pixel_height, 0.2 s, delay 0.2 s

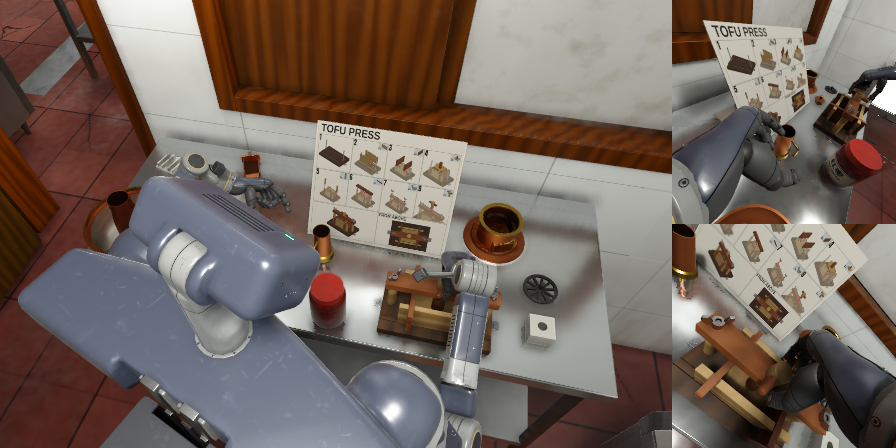R 249 1020 606, 0 100 -1, 5 1 100, 35, tips 21 14 124, 12 85 125, 6 43 74, -10 41 66, -22 39 60. L -173 977 791, 49 65 -58, -76 0 -65, 38, tips 15 -11 125, 15 -84 125, 6 -44 74, -10 -40 66, -22 -39 60. Base. Camera 1179, -1 79 61, 100 2 0

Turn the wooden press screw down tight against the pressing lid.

R446277203501496501508t513494499i499503500m500500500r500500500l500500500 L274214202500500500503t500502500i500498500m500500500r500500500l500500500 B500500500
